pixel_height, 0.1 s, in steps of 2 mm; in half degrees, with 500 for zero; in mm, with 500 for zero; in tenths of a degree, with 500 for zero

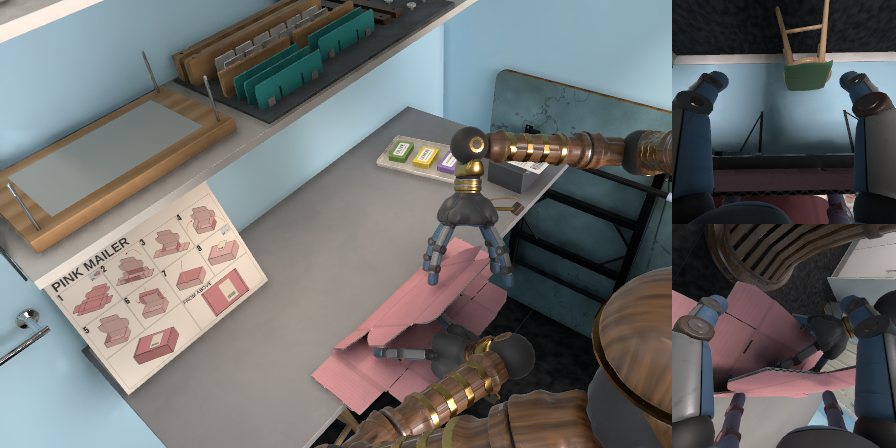R 172 944 833, -10 79 -60, -72 -48 -50, 195, tips 0 -110 179, 109 0 179, 0 110 179, -112 2 178. L 58 1084 710, -53 69 49, -13 50 -86, 195, tips 0 110 179, 109 0 179, -1 -113 178, -111 -1 178. Base. Camera 1940, -9 67 74, 99 13 0

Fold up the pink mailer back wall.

R466272496500499498500t500500500i500500500m500500500r509496503 L423361422493500497493t500500499i501500500m520534507r519513505 B500500500
